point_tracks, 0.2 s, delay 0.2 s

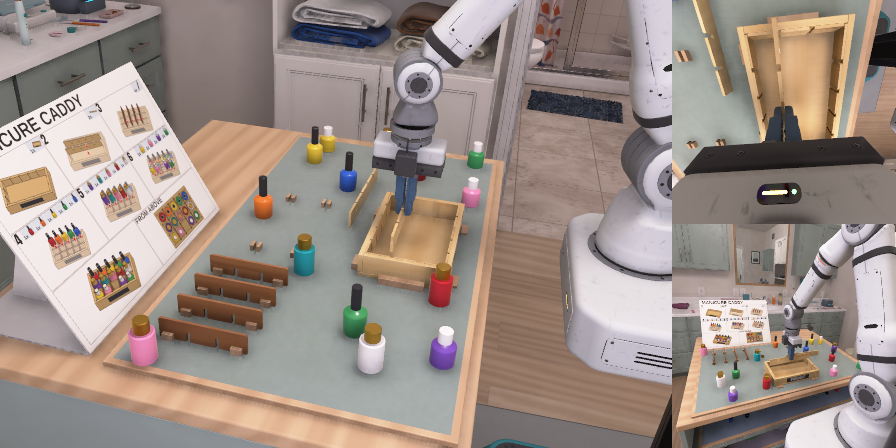R 114 -30 1102, -3 85 53, 96 17 -21, 3. Base. Camera 601, 4 -87 -50
0: (410.1, 139.2, 1.038)
1: (396.5, 204.1, 1.104)
2: (410.3, 206.4, 1.099)
base: (0.000, 0.000, 0.000)

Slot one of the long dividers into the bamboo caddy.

0: (411.1, 144.1, 1.039)
1: (398.4, 208.8, 1.104)
2: (410.2, 210.8, 1.100)
